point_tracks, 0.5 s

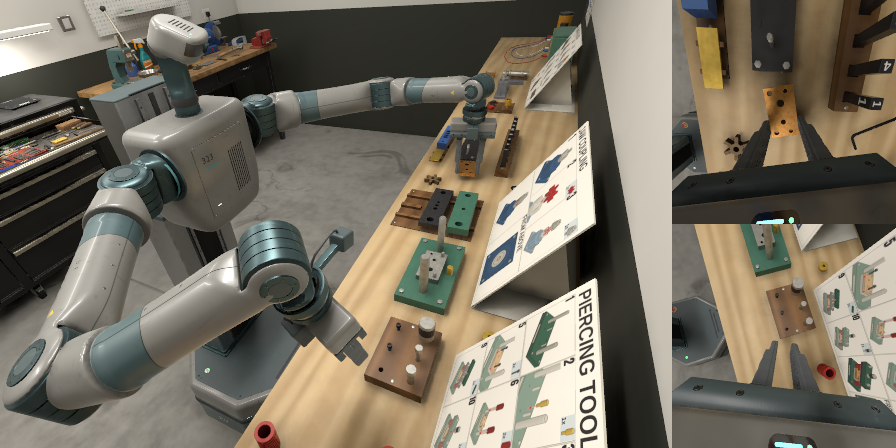R 25 197 574, 35 61 71, 61 42 -67, 23. L 426 -178 1186, 9 80 59, 96 9 -28, 50. Base. Camera 629, -10 -80 -59
0: (322.2, 315.6, 0.489)
1: (342.5, 339.1, 0.589)
2: (360.3, 357.1, 0.560)
10: (470.7, 133.5, 1.115)
11: (477.4, 168.9, 1.177)
12: (454.8, 167.8, 1.196)
base: (0.000, 0.000, 0.000)

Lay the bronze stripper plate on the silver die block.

0: (321.6, 315.7, 0.488)
1: (342.1, 339.1, 0.588)
2: (359.8, 357.1, 0.560)
10: (461.7, 129.8, 1.064)
11: (466.6, 168.7, 1.119)
12: (448.3, 164.2, 1.152)
